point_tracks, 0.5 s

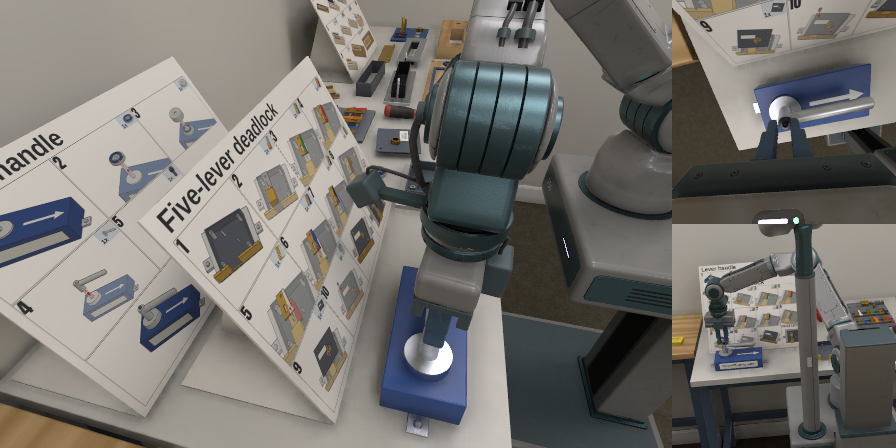R 104 104 404, 1 77 63, 38 -59 72, 16. Base. Camera 452, -2 -77 -64
0: (458.4, 236.3, 0.328)
1: (432.8, 338.2, 0.391)
2: (439.6, 311.0, 0.417)
base: (0.000, 0.000, 0.000)

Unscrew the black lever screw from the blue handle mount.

0: (458.3, 236.1, 0.327)
1: (418.8, 325.1, 0.402)
2: (453.4, 322.4, 0.405)
